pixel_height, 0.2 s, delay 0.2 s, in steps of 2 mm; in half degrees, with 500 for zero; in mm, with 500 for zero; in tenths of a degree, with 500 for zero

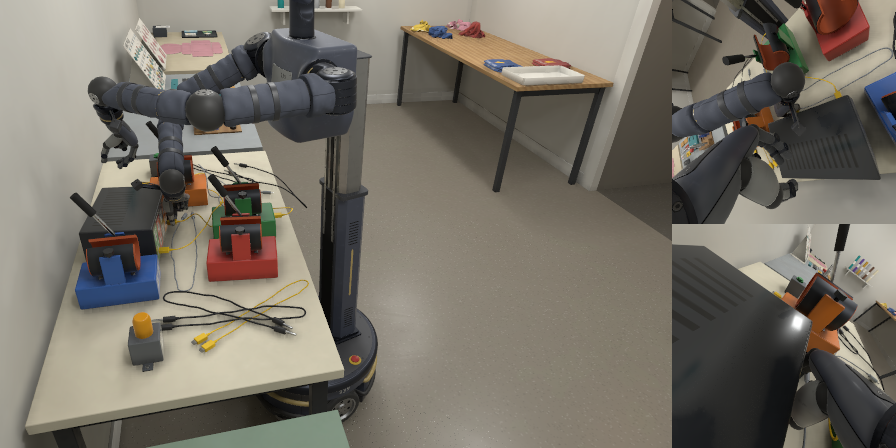R -509 868 1419, -11 99 -1, -17 -1 98, 12, tips 10 35 123, 24 61 126, 6 62 125, -10 43 56, -22 42 51. L -609 612 1312, -58 82 0, -67 -47 -57, 28, tips 15 -25 124, 24 -69 126, 6 -68 125, -10 -40 66, -22 -39 60. Base. Camera 1711, 2 52 85, 100 -4 0

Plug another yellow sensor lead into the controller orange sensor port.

R166220422499500501489t509526489i497485494m500485494r500500501l500500500 L111160549500500500499t500500500i500500500r500500500l500500500 B500500500
